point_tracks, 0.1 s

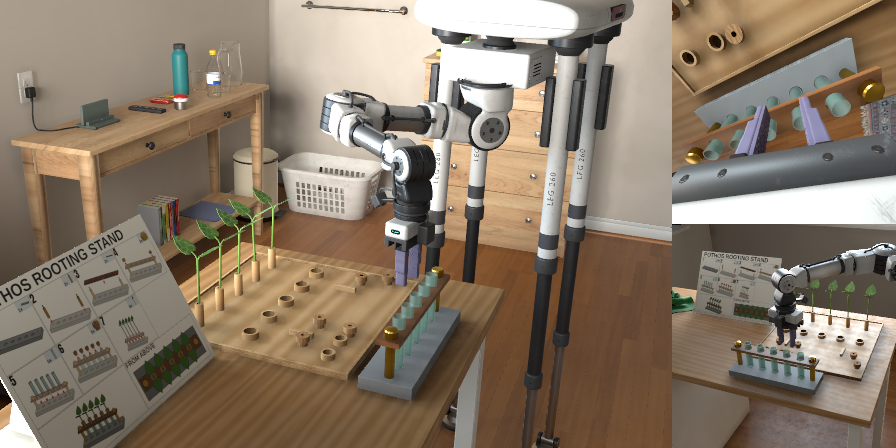R 138 99 1543, -2 94 35, 56 -27 78, 37. Base. Camera 775, 2 -94 -35
0: (410.0, 215.8, 1.502)
1: (399.3, 279.3, 1.521)
2: (413.8, 269.8, 1.566)
base: (0.000, 0.000, 0.000)

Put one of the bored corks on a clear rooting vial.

0: (392.6, 220.9, 1.506)
1: (388.3, 285.4, 1.521)
2: (391.4, 273.5, 1.574)
